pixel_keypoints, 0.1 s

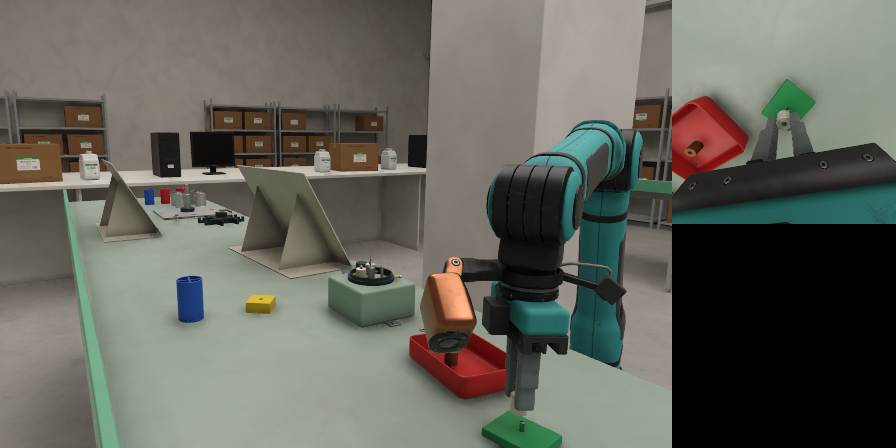R 215 198 565, -1 98 17, 0 17 -98, 19. Camera 1248, 0 -98 -17

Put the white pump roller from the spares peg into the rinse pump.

R663560579654692559659703594
